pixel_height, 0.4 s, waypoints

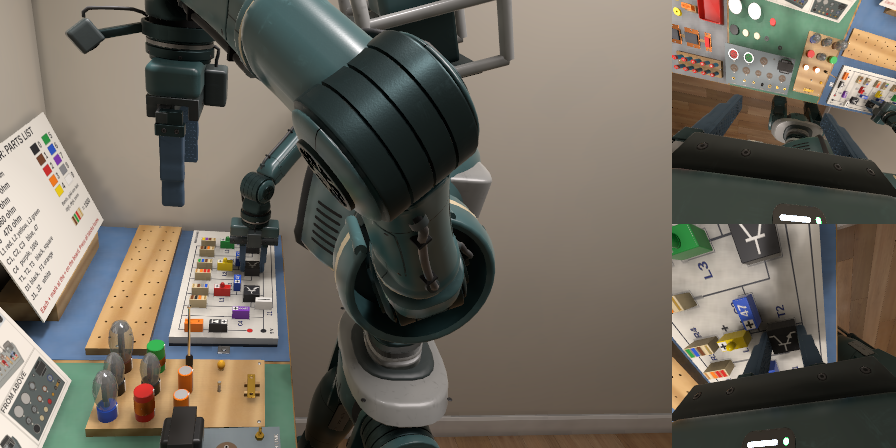R -117 682 1064, 0 100 0, 99 0 13, 35. L -139 222 519, 0 100 0, -13 0 99, 110. Base. Camera 724, 6 45 89, 99 -13 0

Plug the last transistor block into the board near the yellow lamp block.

R251264045500500500515 L181170502 B500500500
